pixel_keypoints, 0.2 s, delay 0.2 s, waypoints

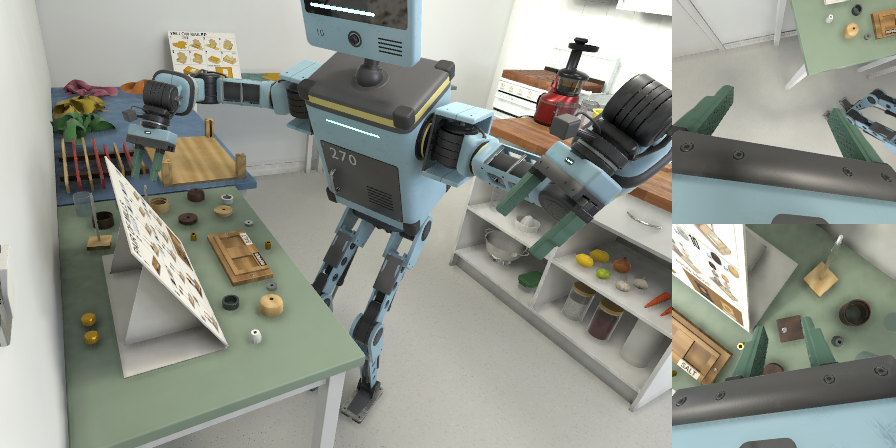R -494 -126 1149, -21 98 1, -97 -21 13, 40. L 269 3 646, -60 71 37, -6 -50 87, 110. Base. Camera 678, 11 -87 -49

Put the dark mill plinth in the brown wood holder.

R317363500320434500298427500 L750408500667471500705539500 B500500500
